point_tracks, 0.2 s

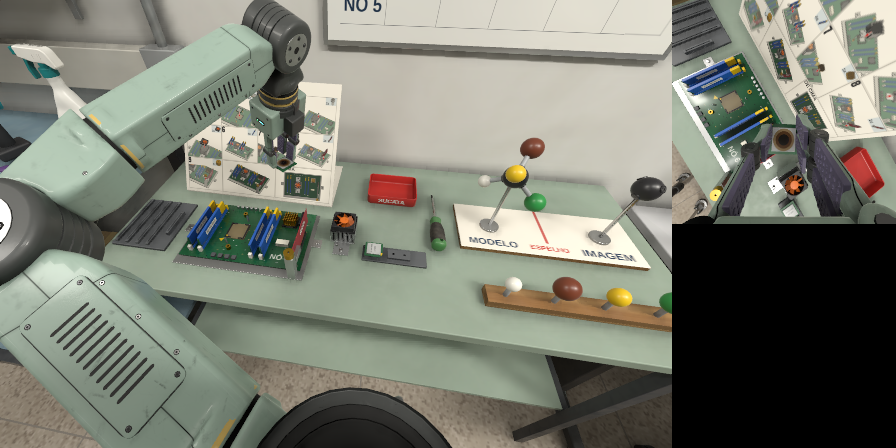R -118 -145 606, -16 43 89, 63 -65 43, 30. Base. Head 9 46. Camera 530, 0 -70 -72
0: (277.6, 108.8, 0.499)
1: (269.8, 160.0, 0.595)
2: (286.7, 147.1, 0.617)
base: (0.000, 0.000, 0.000)
head: (0.151, 0.800)

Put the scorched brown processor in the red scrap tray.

0: (300.6, 92.4, 0.490)
1: (291.4, 143.5, 0.593)
2: (309.6, 133.0, 0.608)
